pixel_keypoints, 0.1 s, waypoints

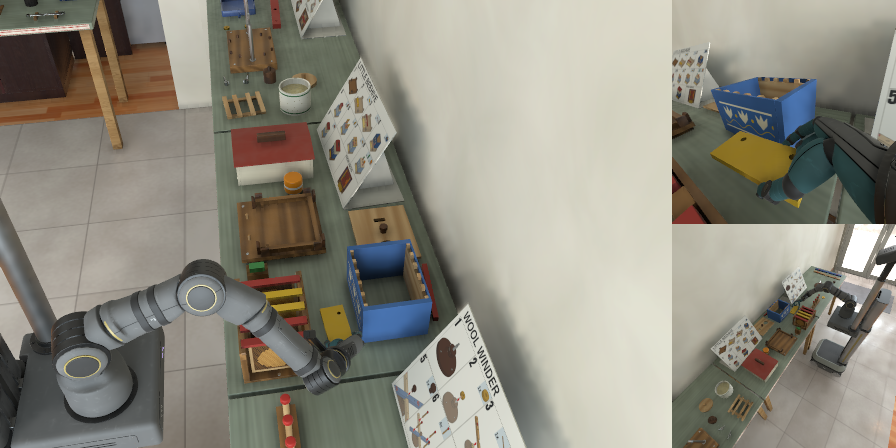R 13 271 1574, -28 -1 96, 93 -26 27, 36, tips 13 5 105, 13 71 105, 5 37 56. Base. Camera 1350, 0 -73 -69

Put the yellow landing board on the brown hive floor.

R516631478492625481507618479t501516499i501484498m500500498 B500500500
